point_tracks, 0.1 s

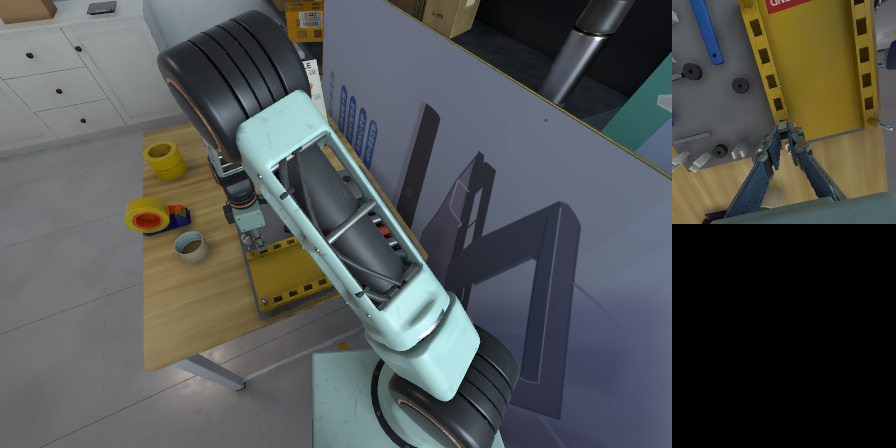R -213 51 783, 0 59 81, 38 75 -55, 13. Camera 734, 0 -60 -80
0: (248.9, 214.7, 0.686)
1: (258.1, 236.4, 0.792)
2: (260.9, 245.5, 0.774)

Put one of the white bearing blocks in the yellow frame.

0: (249.7, 216.8, 0.691)
1: (258.8, 238.8, 0.795)
2: (261.1, 246.4, 0.781)
